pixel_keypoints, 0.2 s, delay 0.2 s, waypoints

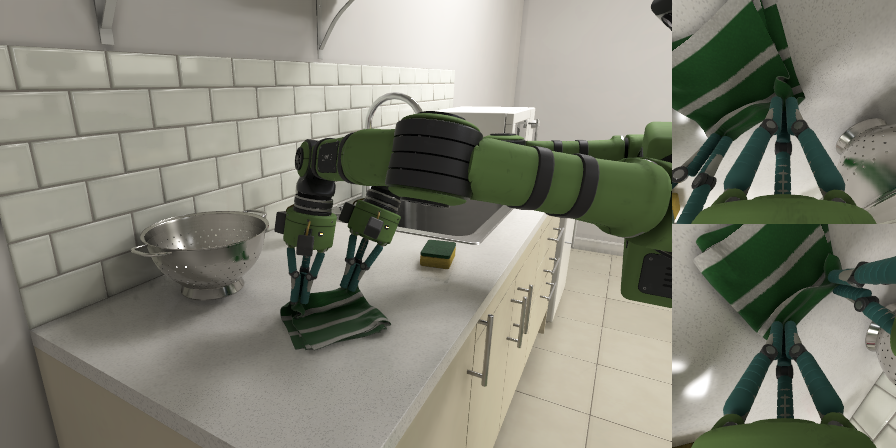R 24 106 795, -37 93 5, -81 -30 -50, 4. L -61 121 754, -15 97 19, -88 -4 -48, 6. Camera 383, -2 -95 -30

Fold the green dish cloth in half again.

R531507531509598534502594537 L468516535453614538463613534
